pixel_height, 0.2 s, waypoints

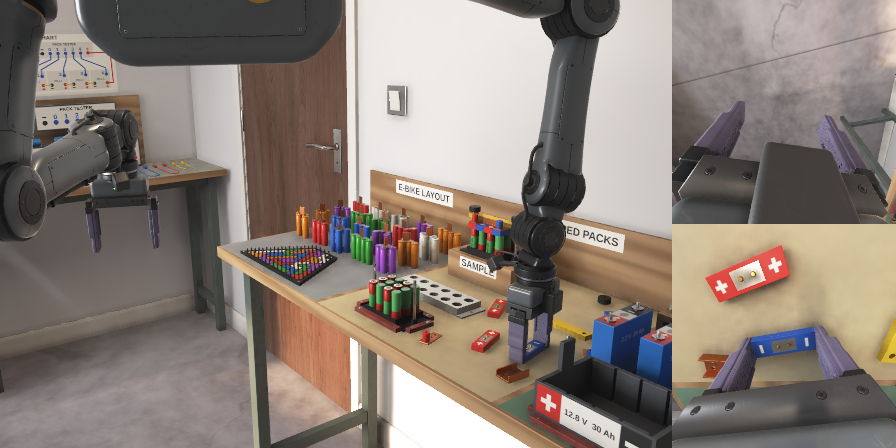R 329 509 1002, 0 100 0, 72 0 70, 72. L -395 339 1114, 0 100 0, 98 0 18, 94. Base. Camera 523, -1 27 96, 100 2 0

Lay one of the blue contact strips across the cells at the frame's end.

R529344019500500500491 L126241185 B500500500
